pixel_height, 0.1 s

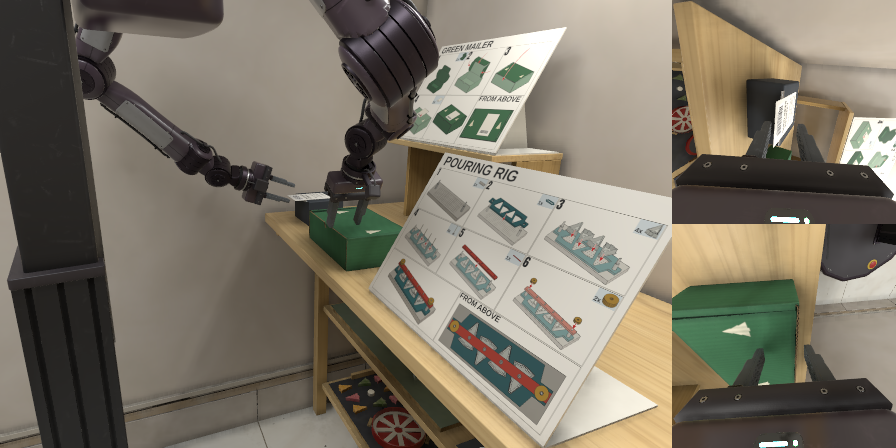R 26 259 918, -17 90 40, -92 1 -40, 56. L -134 264 1213, 85 34 41, 31 -94 14, 36. Base. Camera 357, 1 28 96, 100 -3 0

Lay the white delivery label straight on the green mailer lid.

R343217101500500500500 L293193087500499500500 B500500500
